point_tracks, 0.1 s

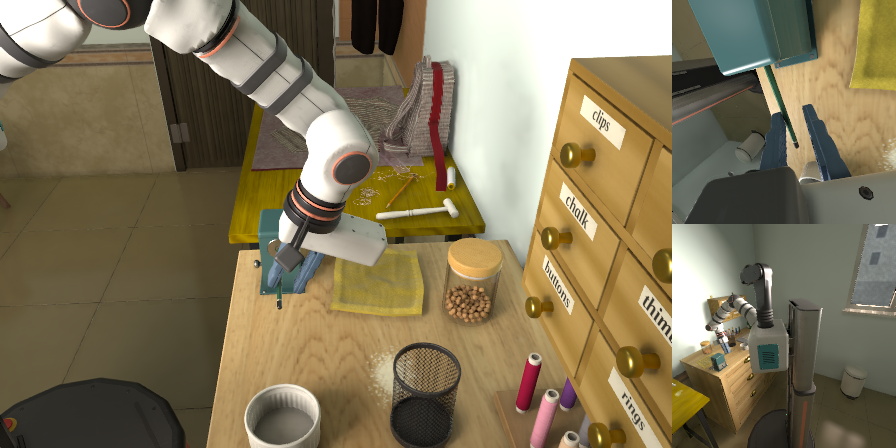R -75 69 720, -39 72 58, 92 27 29, 24. Camera 533, -2 -83 -56
0: (311.8, 208.8, 0.651)
1: (261.9, 271.6, 0.713)
2: (293.7, 279.7, 0.726)

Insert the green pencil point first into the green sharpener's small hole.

0: (313.2, 202.6, 0.642)
1: (262.7, 266.8, 0.705)
2: (294.9, 275.1, 0.718)
